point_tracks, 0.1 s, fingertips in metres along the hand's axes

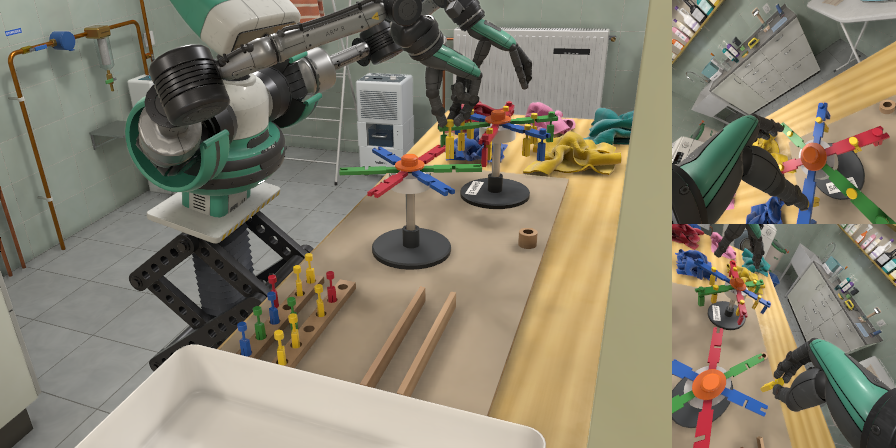R 192 -180 1103, 5 89 45, 92 -22 33, 7, tips 15 34 124, 24 55 125, 6 57 125, -10 41 61, -21 40 55. L 348 -305 1413, 6 90 44, -97 -5 25, 96, tips 15 12 123, 21 -106 124, 4 -106 125, -13 -107 122, -28 -104 102. Base. Camera 640, -7 -89 -44
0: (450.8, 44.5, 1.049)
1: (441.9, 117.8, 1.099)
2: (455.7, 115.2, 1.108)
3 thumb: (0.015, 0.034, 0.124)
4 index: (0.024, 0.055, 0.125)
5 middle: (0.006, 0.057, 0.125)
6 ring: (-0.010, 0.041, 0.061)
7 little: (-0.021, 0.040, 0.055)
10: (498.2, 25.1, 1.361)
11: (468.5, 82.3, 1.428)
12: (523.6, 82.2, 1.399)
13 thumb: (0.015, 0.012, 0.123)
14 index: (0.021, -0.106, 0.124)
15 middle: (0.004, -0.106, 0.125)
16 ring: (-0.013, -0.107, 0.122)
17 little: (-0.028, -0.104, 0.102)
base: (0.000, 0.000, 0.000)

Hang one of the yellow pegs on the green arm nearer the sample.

0: (454.4, 67.4, 1.085)
1: (448.0, 137.2, 1.135)
2: (458.0, 135.2, 1.141)
3 thumb: (0.015, 0.038, 0.123)
4 index: (0.024, 0.053, 0.125)
5 middle: (0.006, 0.055, 0.124)
6 ring: (-0.010, 0.041, 0.062)
10: (498.0, 24.8, 1.360)
11: (468.3, 82.0, 1.427)
12: (523.4, 81.9, 1.398)
